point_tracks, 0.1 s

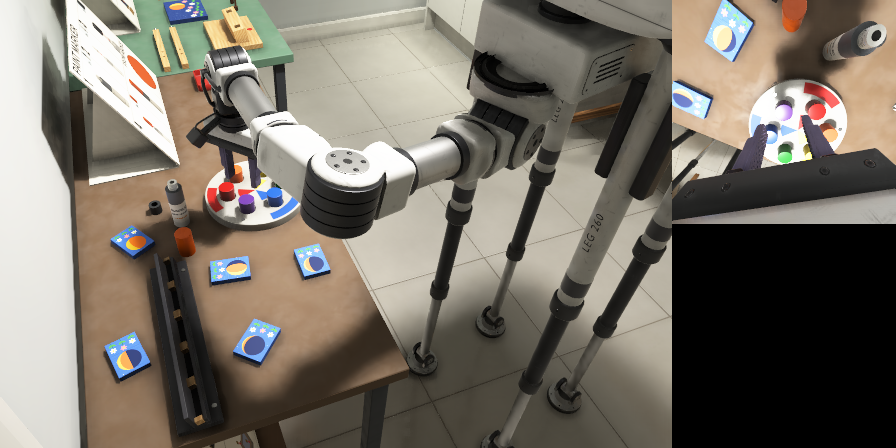R -177 -91 1055, -2 72 70, -89 -33 32, 48. Base. Camera 1534, 1 -72 -70
0: (234.7, 121.7, 0.971)
1: (256.8, 180.5, 1.044)
2: (226.9, 169.5, 1.066)
base: (0.000, 0.000, 0.000)

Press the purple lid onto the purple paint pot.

0: (230.7, 98.7, 0.939)
1: (263.6, 164.1, 1.005)
2: (215.0, 147.2, 1.041)
